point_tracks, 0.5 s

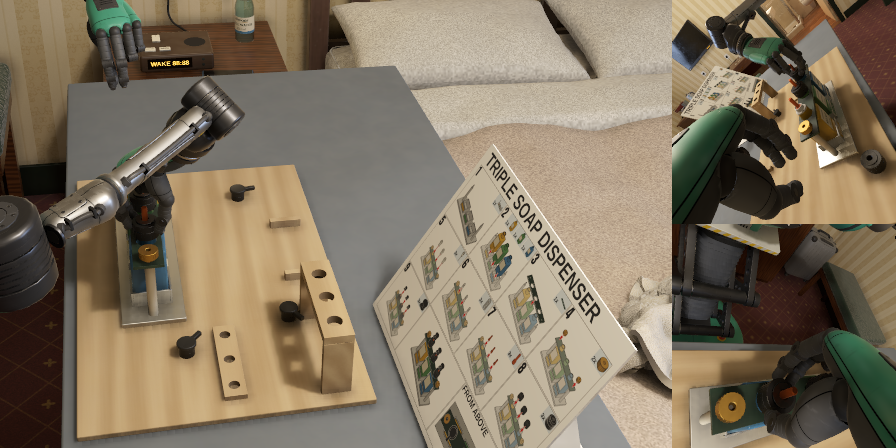R -264 -4 1329, -5 83 56, -91 -27 31, 28, tips 14 25 124, 24 68 125, 7 68 125, -10 40 62, -21 39 56. L -357 -236 1557, 14 93 35, -38 -28 88, 20, tips 15 -29 125, 24 -64 125, 6 -64 126, -10 -40 66, -21 -39 59. Base. Camera 902, 4 -82 -56
0: (137.9, 144.6, 1.261)
1: (158.6, 225.0, 1.321)
2: (128.7, 215.7, 1.336)
3: (0.014, 0.025, 0.124)
4: (0.024, 0.068, 0.125)
5: (0.007, 0.068, 0.125)
6: (-0.010, 0.040, 0.062)
7: (-0.021, 0.039, 0.056)
10: (97.5, 2.6, 1.515)
11: (112.2, 75.5, 1.575)
12: (116.5, 79.1, 1.540)
13: (0.015, -0.029, 0.125)
14: (0.024, -0.064, 0.125)
15: (0.006, -0.064, 0.126)
16: (-0.010, -0.040, 0.066)
17: (-0.021, -0.039, 0.059)
base: (0.000, 0.000, 0.000)

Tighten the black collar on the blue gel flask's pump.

0: (137.2, 145.2, 1.261)
1: (144.8, 227.4, 1.317)
2: (141.0, 214.0, 1.342)
3: (0.017, 0.041, 0.120)
4: (0.023, 0.060, 0.124)
5: (0.006, 0.061, 0.123)
6: (-0.010, 0.041, 0.058)
7: (-0.021, 0.040, 0.053)
10: (97.4, 2.6, 1.515)
11: (112.1, 75.5, 1.575)
12: (116.4, 79.1, 1.539)
17: (-0.022, -0.039, 0.059)
